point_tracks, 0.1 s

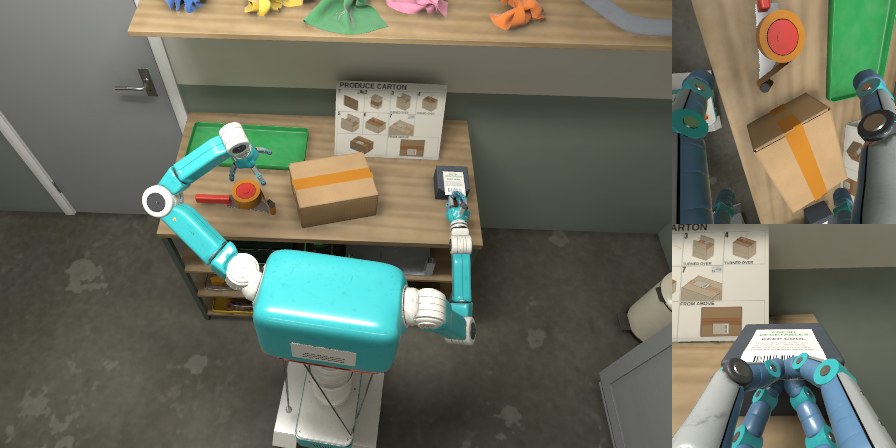R 440 -108 1923, 4 -85 53, 69 41 60, 0, tips 0 -6 122, 6 0 122, 0 5 123, -6 0 123. L -273 -187 1671, 6 24 97, -59 -78 23, 126, tips 0 73 124, 73 0 123, 0 -73 123, -73 0 123. Base. Camera 1642, 0 -54 -84
0: (457.4, 221.3, 1.859)
1: (453.1, 192.5, 1.917)
2: (456.1, 194.9, 1.929)
3: (0.000, -0.006, 0.122)
4: (0.006, 0.000, 0.122)
5: (0.000, 0.005, 0.123)
6: (-0.006, 0.000, 0.123)
10: (241.0, 150.2, 1.554)
11: (237.2, 147.4, 1.687)
12: (262.4, 181.7, 1.654)
13: (0.000, 0.073, 0.124)
14: (0.073, 0.000, 0.123)
15: (0.000, -0.073, 0.123)
16: (-0.073, 0.000, 0.123)
base: (0.000, 0.000, 0.000)

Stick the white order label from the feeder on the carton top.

0: (458.7, 220.0, 1.836)
1: (454.2, 191.0, 1.893)
2: (457.3, 193.4, 1.905)
3: (0.000, 0.010, 0.111)
4: (-0.016, 0.000, 0.106)
5: (0.000, -0.020, 0.103)
6: (0.022, 0.000, 0.102)
10: (240.9, 150.4, 1.554)
11: (237.1, 147.5, 1.687)
12: (262.3, 181.8, 1.654)
14: (0.072, 0.000, 0.123)
15: (0.000, -0.074, 0.123)
